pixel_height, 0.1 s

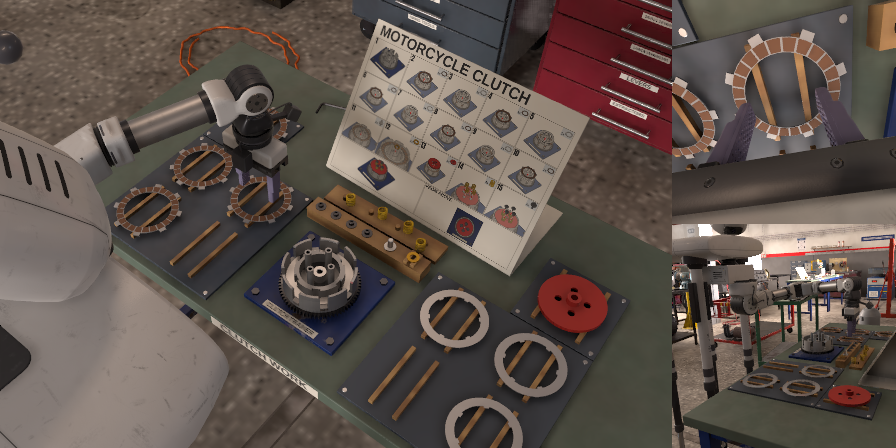R -139 984 938, -1 100 0, 80 0 -60, 61. Base. Camera 1026, 0 76 65, 100 0 0

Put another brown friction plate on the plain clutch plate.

R259190032 B500500500
